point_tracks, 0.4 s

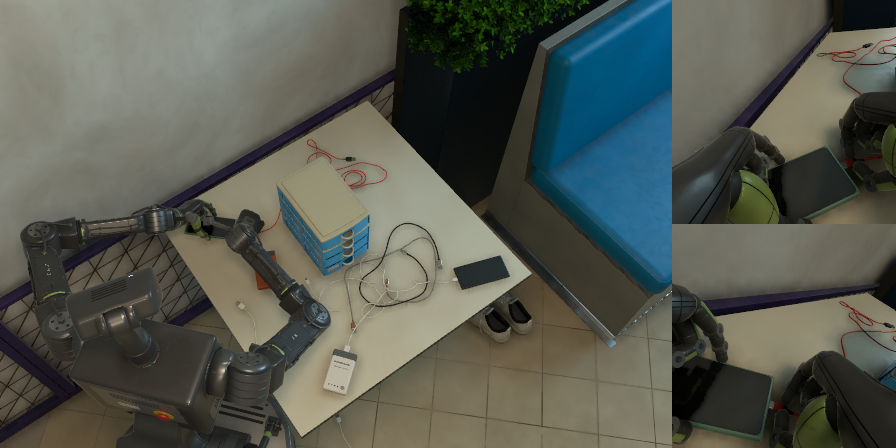R -289 22 2096, -27 38 88, 34 -82 46, 1, tips 18 34 106, 18 56 108, 7 45 63, -10 43 56, -22 42 51. L -380 1 2092, 43 51 75, -18 86 -48, 47, tips 19 -4 125, 15 -86 125, 6 -45 63, -10 -43 56, -22 -42 51. Base. Camera 1812, -2 -50 -86
0: (245.7, 214.8, 1.990)
1: (238.0, 233.1, 2.091)
2: (240.8, 227.4, 2.101)
3: (0.018, 0.034, 0.106)
4: (0.018, 0.056, 0.108)
5: (0.007, 0.045, 0.063)
6: (-0.010, 0.043, 0.056)
7: (-0.022, 0.042, 0.051)
10: (185.7, 202.4, 2.002)
11: (206.3, 233.0, 2.076)
12: (212.2, 214.0, 2.108)
13: (0.019, -0.004, 0.125)
14: (0.015, -0.086, 0.125)
15: (0.006, -0.045, 0.063)
16: (-0.010, -0.043, 0.056)
17: (-0.022, -0.042, 0.051)
base: (0.000, 0.000, 0.000)

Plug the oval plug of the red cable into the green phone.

0: (243.9, 215.3, 1.990)
1: (236.4, 233.5, 2.092)
2: (239.2, 228.1, 2.101)
3: (0.020, 0.045, 0.101)
4: (0.020, 0.045, 0.101)
10: (186.4, 204.8, 2.006)
11: (207.5, 232.9, 2.084)
12: (212.1, 218.0, 2.109)
13: (0.015, -0.014, 0.125)
14: (0.016, -0.073, 0.125)
